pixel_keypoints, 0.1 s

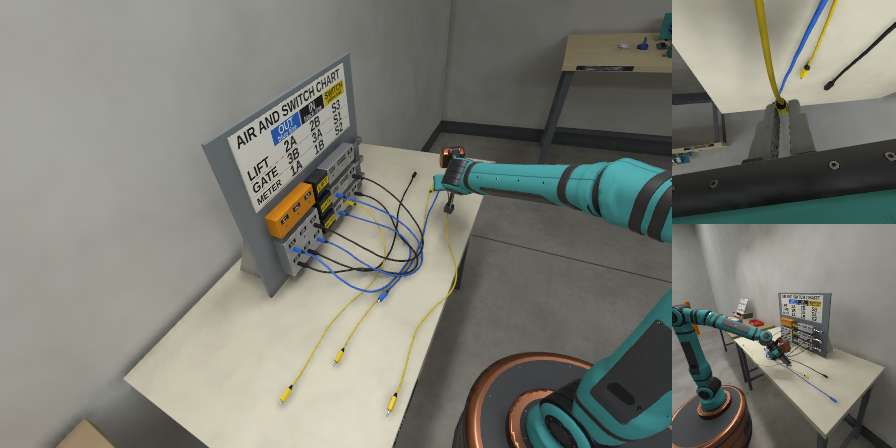R 376 -129 1081, 18 -1 98, -98 3 18, 12. Camera 756, -13 -75 -65

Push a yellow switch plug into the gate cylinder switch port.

R606428483596436489590438483
